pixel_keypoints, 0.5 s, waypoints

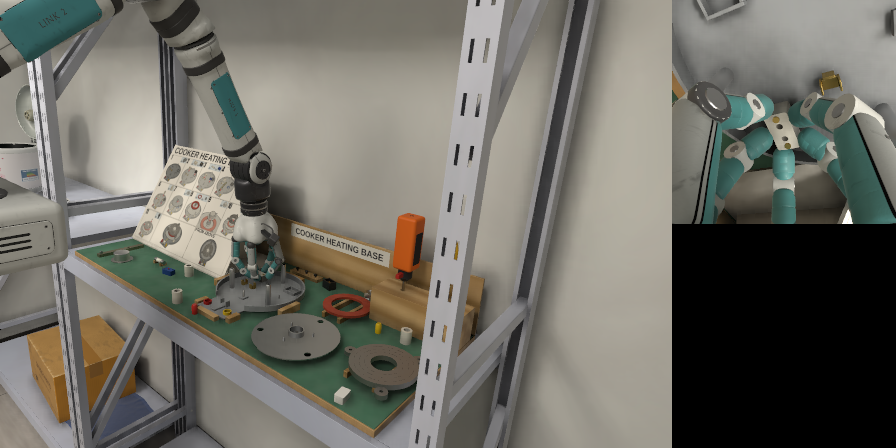R -181 111 1042, 0 93 37, -93 -14 35, 30, tips 0 -26 146, 18 -6 146, 12 15 146, -14 19 147, -16 -5 146. Base. Camera 451, 6 -96 -28

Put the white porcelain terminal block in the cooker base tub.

R419499500434573498412565502t500496500i504498500m502504500r497504500l496499500 B500500500
